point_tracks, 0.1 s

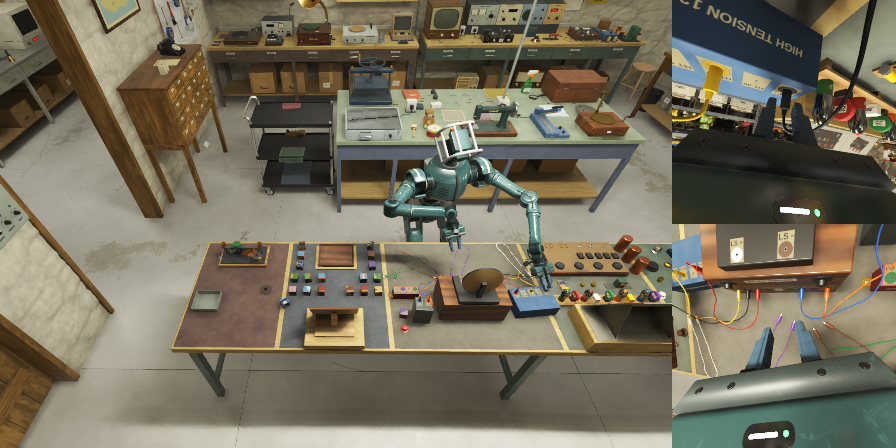R 642 129 1905, 25 91 34, -96 28 -5, 31. L 1130 336 1898, 28 96 -4, 94 -26 22, 22. Base. Camera 2500, -2 -71 -71
0: (451.7, 226.9, 1.865)
1: (459.3, 245.8, 1.907)
2: (450.2, 248.5, 1.904)
10: (539.7, 264.2, 1.903)
11: (549.6, 284.6, 1.903)
12: (543.2, 287.0, 1.894)
base: (0.000, 0.000, 0.000)

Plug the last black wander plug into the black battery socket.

0: (448.0, 227.9, 1.877)
1: (454.8, 247.2, 1.917)
2: (445.6, 249.3, 1.916)
10: (538.1, 257.7, 1.902)
11: (548.1, 278.1, 1.902)
12: (541.7, 280.5, 1.893)
